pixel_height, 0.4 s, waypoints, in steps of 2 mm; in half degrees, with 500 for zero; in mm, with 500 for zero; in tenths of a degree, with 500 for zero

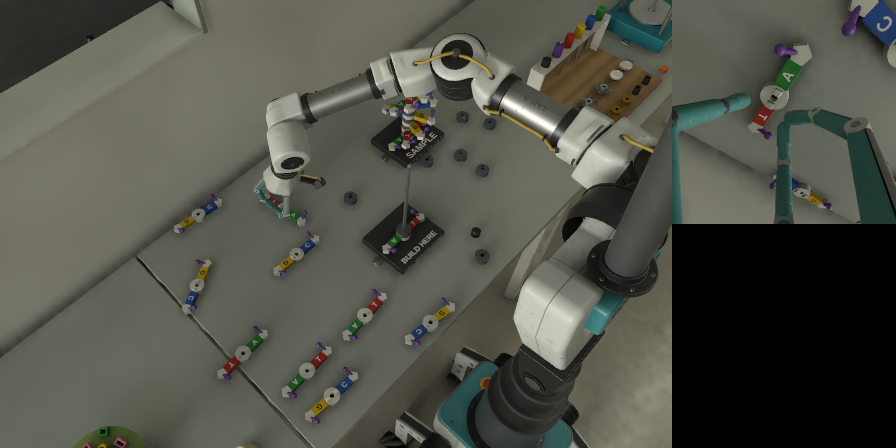R -210 1129 794, -24 95 19, -63 0 -78, 28, tips 0 -47 200, 6 3 199, -6 3 200. Base. Camera 1936, -5 84 55, 100 6 0

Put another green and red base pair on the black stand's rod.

R278212387500500500499t500500500i500500500m501500500 B500500500
